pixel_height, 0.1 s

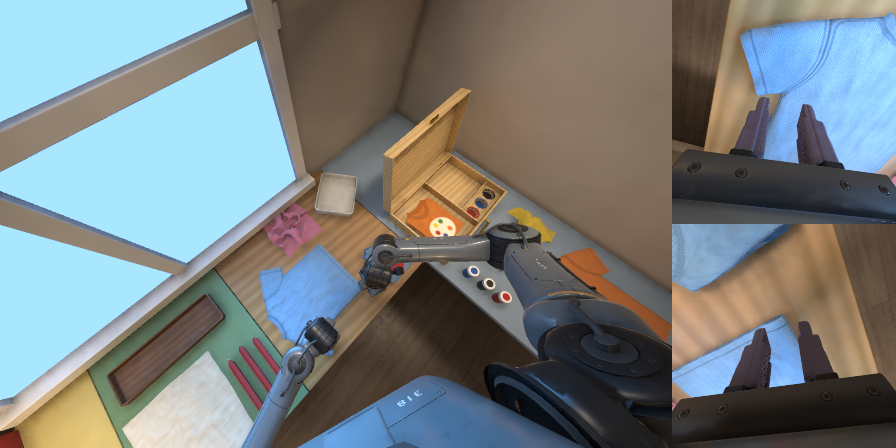R 120 856 125, 0 100 0, 45 0 -90, 32. L -39 848 -33, -1 100 0, -83 -1 56, 32. Base. Head -25 67. Camera 951, 0 92 40, 100 0 0

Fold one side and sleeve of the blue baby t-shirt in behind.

R364284086500489500498 L324336092500508500498 B500500500
